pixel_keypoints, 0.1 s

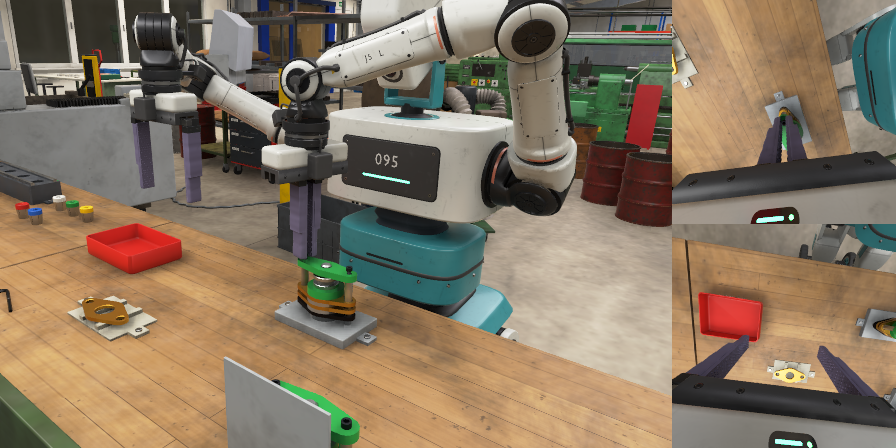R -296 -64 934, -2 95 32, 78 22 -59, 128. L -49 39 833, -3 95 32, 77 -19 62, 8. Base. Camera 418, 2 -95 -32

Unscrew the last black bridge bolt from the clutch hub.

R328343500 L469424499472532498465537500 B500500500
